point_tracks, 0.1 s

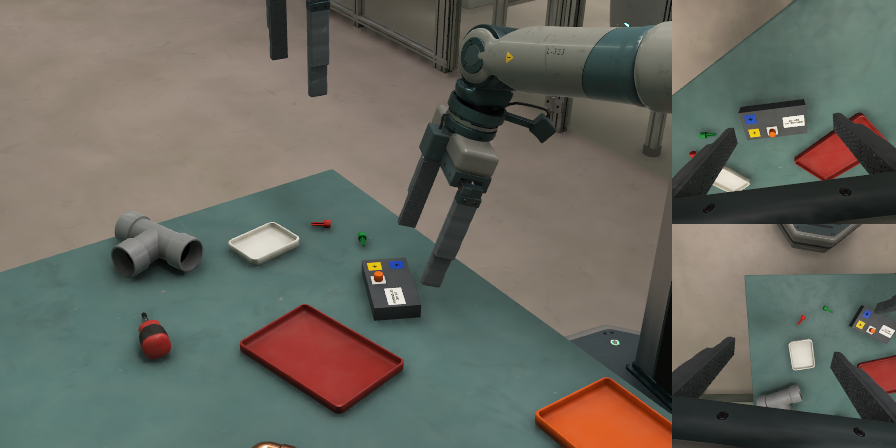R -53 -213 1375, 0 85 52, 41 47 -78, 128. L 106 27 1269, -30 84 46, 14 51 -85, 128. Camera 767, 0 -85 -52
0: (294.3, -19.5, 1.312)
1: (276.6, 48.2, 1.432)
2: (318.0, 86.8, 1.317)
10: (453.6, 161.8, 1.214)
11: (432.9, 277.2, 1.206)
12: (407.5, 214.4, 1.331)

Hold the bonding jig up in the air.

0: (294.3, -19.5, 1.312)
1: (276.5, 48.3, 1.432)
2: (318.0, 86.7, 1.317)
10: (443.8, 169.6, 1.238)
11: (418.7, 281.8, 1.230)
12: (397.9, 219.9, 1.356)
